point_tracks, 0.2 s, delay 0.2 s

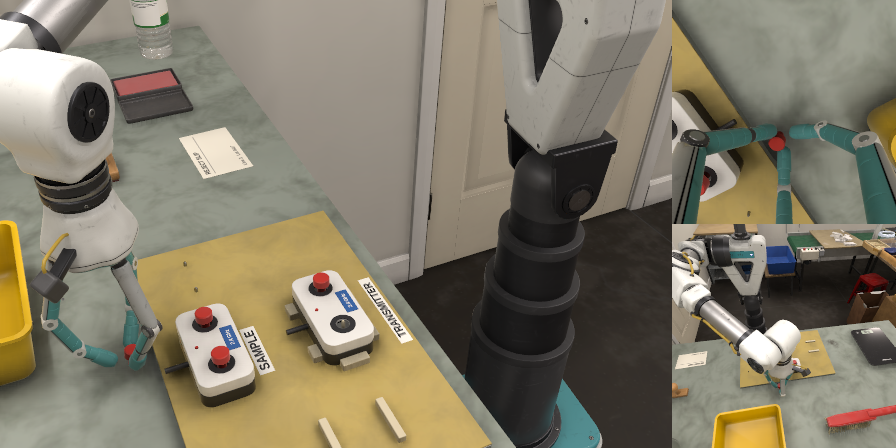R -219 133 760, 2 78 63, -81 -36 47, 17, tips 0 -16 200, 11 7 199, -14 8 200. Camera 587, -1 -79 -61
0: (97.8, 264.9, 0.684)
1: (135.4, 359.6, 0.751)
2: (111.0, 343.5, 0.768)
3: (0.000, -0.016, 0.200)
4: (0.011, 0.007, 0.199)
5: (-0.014, 0.008, 0.200)

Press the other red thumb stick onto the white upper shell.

0: (76.4, 279.9, 0.678)
1: (127.1, 363.8, 0.752)
2: (114.0, 355.7, 0.763)
3: (0.000, -0.013, 0.199)
4: (0.008, 0.004, 0.198)
5: (-0.009, 0.005, 0.198)
